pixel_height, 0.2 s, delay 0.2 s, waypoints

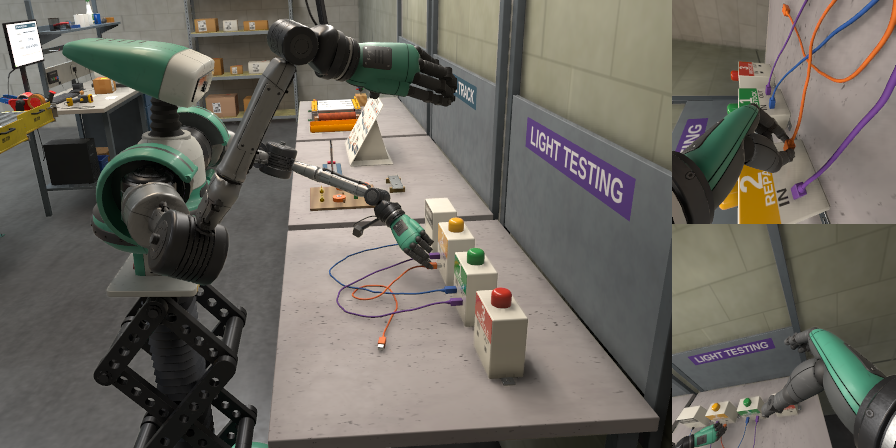R 108 142 933, 36 57 74, 93 -16 -32, 96, tips 15 -12 123, 21 106 124, 4 106 125, -13 107 122, -28 104 102. L 213 675 1433, 68 74 -1, -3 4 100, 3, tips 15 -34 124, 16 -59 126, 7 -45 63, -10 -42 56, -22 -42 51. Base. Camera 733, -1 36 93, 100 4 0

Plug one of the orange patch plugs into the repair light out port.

R409086591500500500500 L428263057500500500497t502482494i503515494m500500500r500500500l500500500 B500500500
